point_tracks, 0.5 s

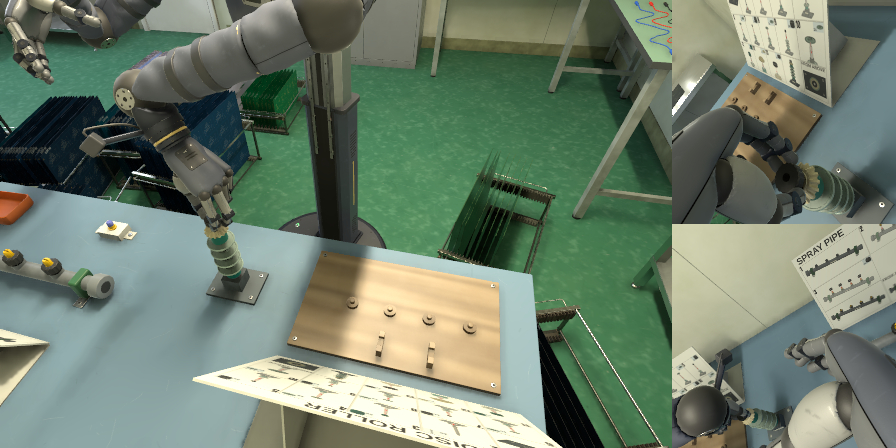R -440 -293 635, 80 60 -2, -59 77 -24, 96, tips 15 -12 123, 21 106 124, 4 106 125, -13 107 122, -28 104 102. L -219 -10 683, 4 68 73, -78 -43 45, 22, tips 16 -27 124, 24 -64 125, 6 -65 125, -10 -40 60, -21 -40 54. Base. Camera 676, -4 -69 -73
0: (7.5, -0.5, 0.637)
1: (91.5, 20.3, 0.649)
2: (37.6, 67.3, 0.621)
3: (0.015, -0.012, 0.123)
4: (0.021, 0.106, 0.124)
5: (0.004, 0.106, 0.125)
6: (-0.013, 0.107, 0.122)
7: (-0.028, 0.104, 0.102)
10: (188.7, 162.6, 0.596)
11: (202.5, 212.1, 0.693)
12: (217.8, 222.3, 0.674)
13: (0.016, -0.027, 0.124)
14: (0.024, -0.064, 0.125)
15: (0.006, -0.065, 0.125)
16: (-0.010, -0.040, 0.060)
17: (-0.021, -0.040, 0.054)
base: (0.000, 0.000, 0.000)

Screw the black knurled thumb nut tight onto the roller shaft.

0: (8.2, -1.0, 0.637)
1: (92.3, 19.9, 0.649)
2: (38.3, 66.8, 0.621)
10: (189.6, 162.4, 0.596)
11: (214.0, 211.3, 0.693)
12: (207.8, 222.4, 0.675)
13: (0.015, -0.040, 0.121)
14: (0.023, -0.056, 0.123)
15: (0.007, -0.059, 0.123)
16: (-0.010, -0.041, 0.057)
17: (-0.021, -0.041, 0.052)
